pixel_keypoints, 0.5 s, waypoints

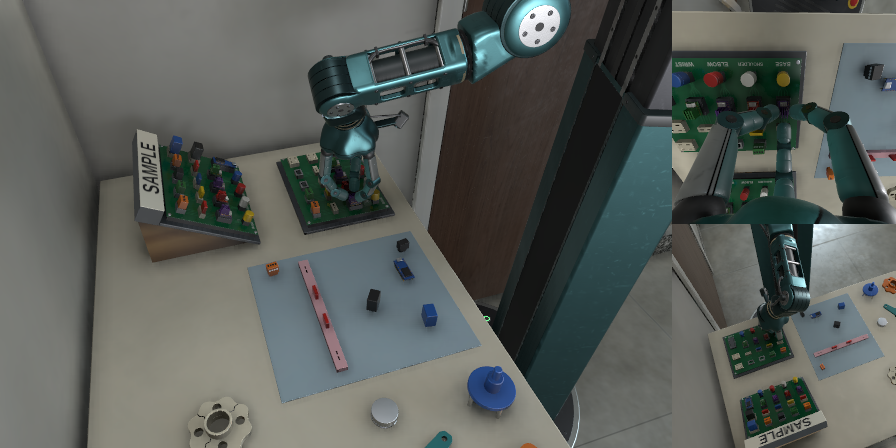R 29 -60 896, 7 75 66, -21 66 -72, 16, tips 0 -16 153, 14 8 153, -14 8 152. Base. Camera 1370, 0 -74 -67

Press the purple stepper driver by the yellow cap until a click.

R516356495517439490515449503t500510500i491495500m507495500 B500500500
